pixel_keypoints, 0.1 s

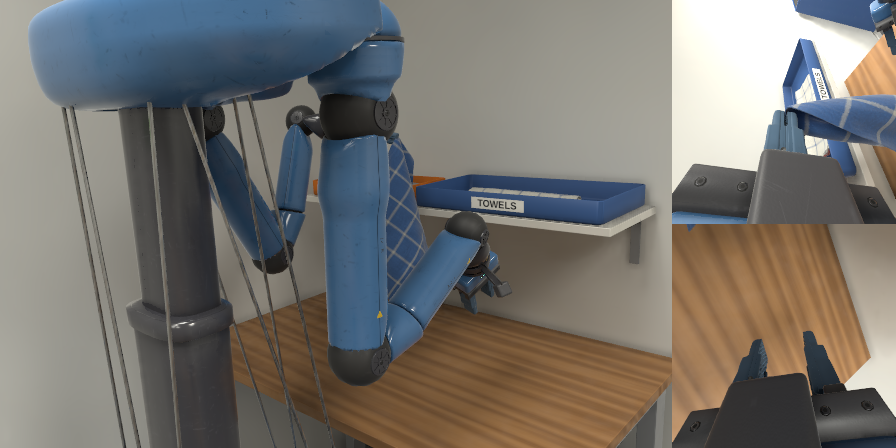R 299 156 1242, 28 63 72, 72 -63 28, 43. L 128 -195 1349, 94 22 -27, -15 95 26, 2. Camera 623, -5 -98 -20

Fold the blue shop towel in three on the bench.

R634542495 L505342497554361496555351497
